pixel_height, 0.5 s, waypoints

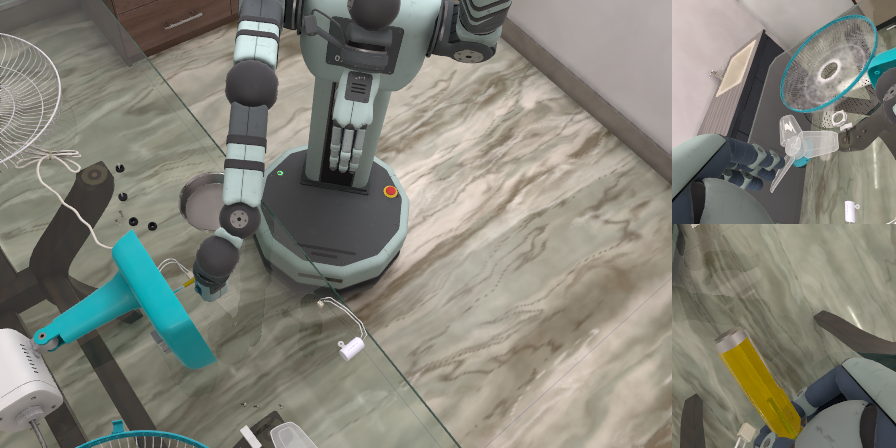R -154 1077 508, -57 62 54, 39 78 -48, 0, tips 14 33 103, 15 40 103, 5 39 52, -9 36 47. L 84 710 568, 0 100 0, 13 0 99, 81, tips 13 10 103, 18 -89 104, 3 -89 105, -11 -90 102. Camera 1133, 9 86 51, 99 -11 0

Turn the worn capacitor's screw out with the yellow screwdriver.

R199274053464506473500t502528485i504480487m500499501r500500500 L340138423500500500500
